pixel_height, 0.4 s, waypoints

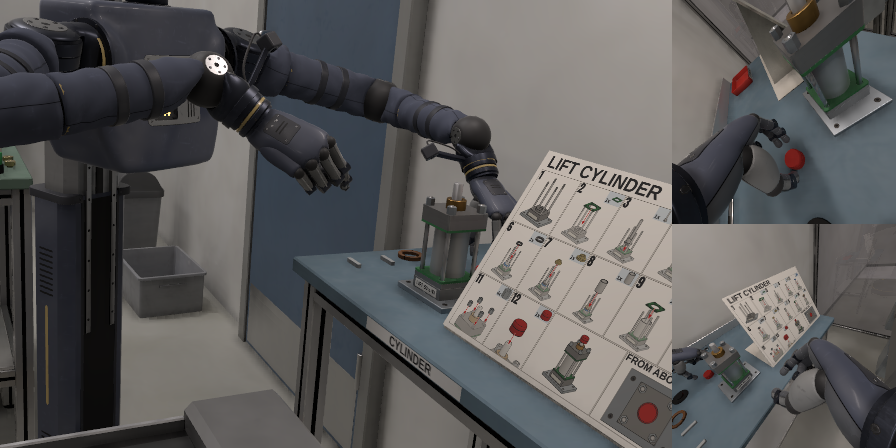R 16 221 1054, 48 71 52, 74 0 -68, 11, tips 15 28 124, 15 65 125, 6 43 74, -10 40 66, -21 39 60. L 300 383 1298, 0 100 0, -46 0 89, 46, tips 15 -17 124, 24 -78 125, 6 -78 125, -10 -40 66, -22 -39 60. Base. Camera 427, 2 26 97, 100 -9 0

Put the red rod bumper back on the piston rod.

R332179205500500500501t500500500i500500500m500500500l499500500 L484259034500497501502t500501500i500500500m500500500r500500500l500500500 B500500500
